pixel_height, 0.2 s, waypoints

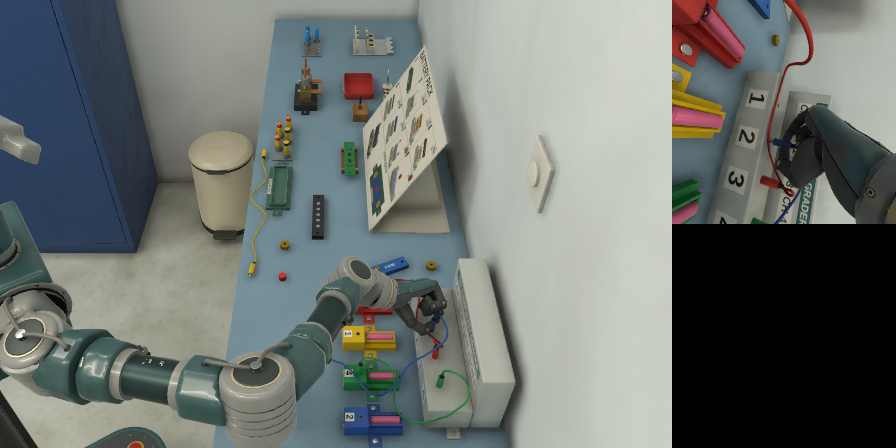R 201 960 723, 63 66 -42, 54 1 84, 0, tips 17 39 105, 18 59 108, 7 45 63, -10 43 56, -22 42 51. Base. Camera 1040, 1 69 72, 100 -1 0

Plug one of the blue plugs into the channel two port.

R433330071503500501500t506524483i508470472m500499500r500500500l501500500 B500500500
